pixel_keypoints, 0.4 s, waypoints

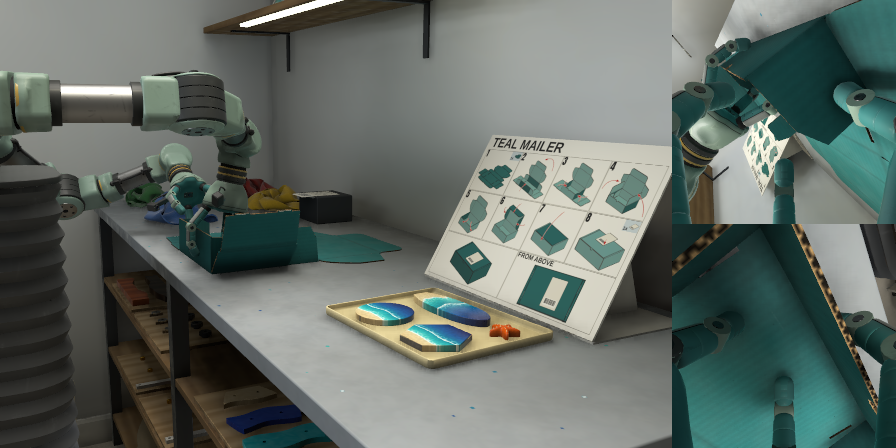R -247 60 1416, -21 98 6, -82 -21 53, 66, tips 0 -42 147, 35 21 146, -35 20 146. L -308 -16 1557, 40 59 -70, -20 81 56, 83, tips 0 50 147, 43 -24 147, -43 -25 147. Base. Camera 330, 0 -98 -18

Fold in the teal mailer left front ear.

R393467501397560499364543503t500496502i497500500m483501502 L353450469365521467369468468t500498500i500500500m500500500 B500500500
